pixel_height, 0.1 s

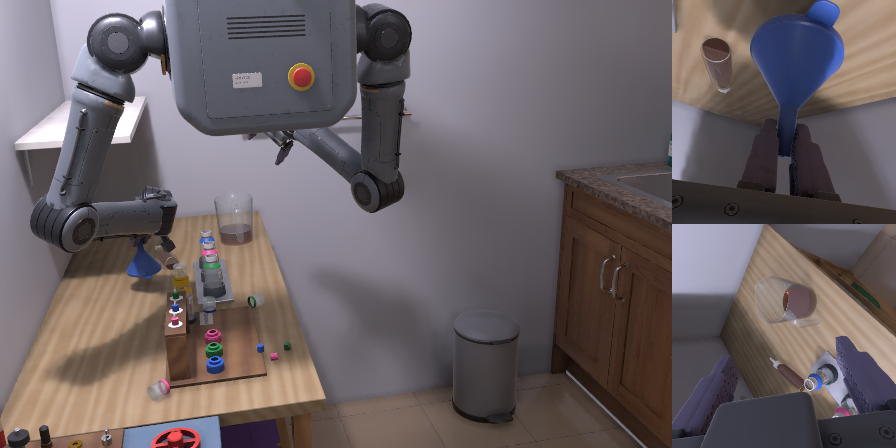R -202 379 1839, -34 70 62, 71 63 -32, 94. L -530 577 1676, -44 64 63, -79 5 -61, 16. Base. Camera 717, -1 31 95, 100 3 0

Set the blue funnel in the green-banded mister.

R265146338 L149227168526495489497
